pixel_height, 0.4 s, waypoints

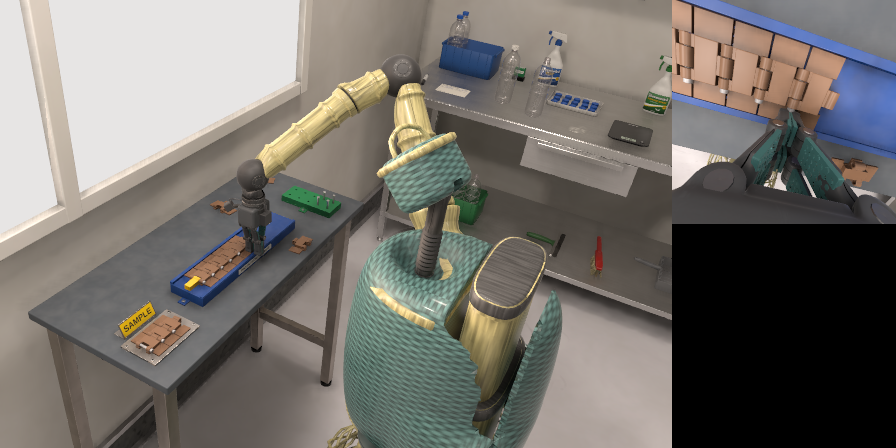R -141 1048 1438, 4 100 -3, 49 0 87, 0. Base. Camera 1100, 5 55 83, 100 -9 0

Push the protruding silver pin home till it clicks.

R256247053501500502501 B500500500
